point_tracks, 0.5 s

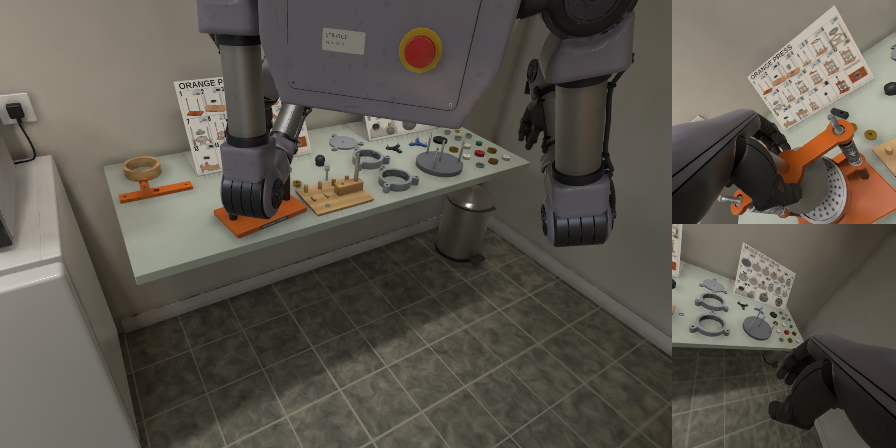R 462 -203 1009, -9 80 59, 17 -57 80, 31, tips 15 24 124, 22 69 125, 5 70 126, -11 40 66, -27 38 59. L -202 -224 1083, -8 81 58, 64 49 -59, 43, tips 14 -16 124, 23 -74 125, 5 -75 125, -12 -43 56, -28 -40 50. Base. Camera 1479, 6 -81 -58
0: (545.3, 89.8, 0.938)
1: (528.4, 143.4, 0.989)
2: (524.2, 134.8, 1.029)
3: (0.015, 0.024, 0.124)
4: (0.022, 0.069, 0.125)
5: (0.005, 0.070, 0.126)
6: (-0.011, 0.040, 0.066)
7: (-0.027, 0.038, 0.059)
10: (255.9, 90.5, 1.013)
11: (263.7, 141.1, 1.064)
12: (250.7, 132.2, 1.102)
13: (0.014, -0.016, 0.124)
14: (0.023, -0.074, 0.125)
15: (0.005, -0.075, 0.125)
16: (-0.012, -0.043, 0.056)
17: (-0.028, -0.040, 0.050)
base: (0.000, 0.000, 0.000)

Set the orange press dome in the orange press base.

0: (545.2, 89.8, 0.938)
1: (528.2, 143.4, 0.989)
2: (524.0, 134.8, 1.029)
3: (0.014, 0.023, 0.124)
4: (0.023, 0.069, 0.125)
10: (255.7, 94.3, 1.018)
11: (262.1, 143.4, 1.073)
12: (252.2, 136.5, 1.102)
13: (0.017, -0.046, 0.117)
14: (0.022, -0.059, 0.122)
15: (0.005, -0.058, 0.120)
17: (-0.027, -0.040, 0.051)
